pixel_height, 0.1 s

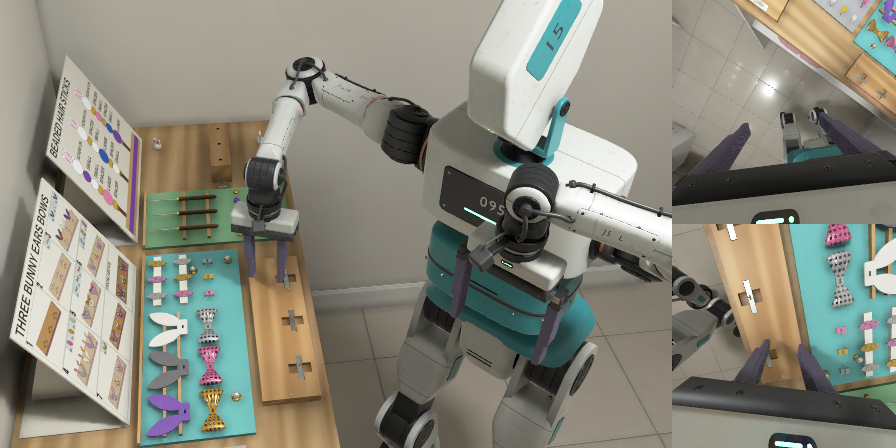R -103 1174 1222, 0 100 0, -98 0 21, 52. L 272 877 803, 0 100 0, -77 0 64, 128. Base. Camera 1235, 2 65 76, 100 -4 0

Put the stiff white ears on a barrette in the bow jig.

R256276062500517500500 L496329358 B500500500
